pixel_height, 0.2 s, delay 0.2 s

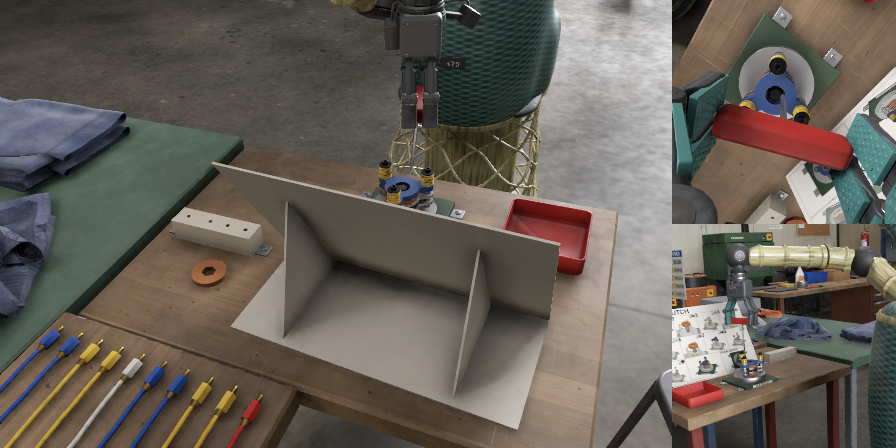R 96 428 817, 0 100 0, -7 0 -100, 83. Camera 658, -4 62 78, 100 7 0

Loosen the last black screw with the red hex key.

R407108232500596500490
